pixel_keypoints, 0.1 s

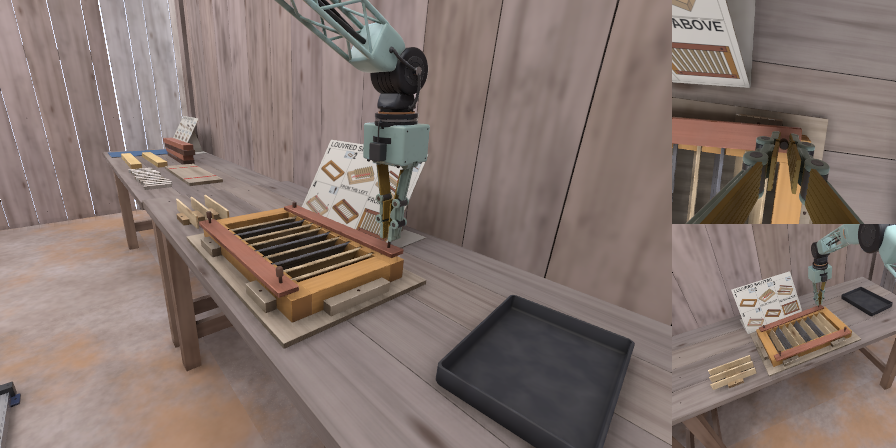R 128 13 800, 1 93 37, 61 29 -74, 13. Camera 388, 3 -94 -34

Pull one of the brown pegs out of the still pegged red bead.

R556433500546503507561513493
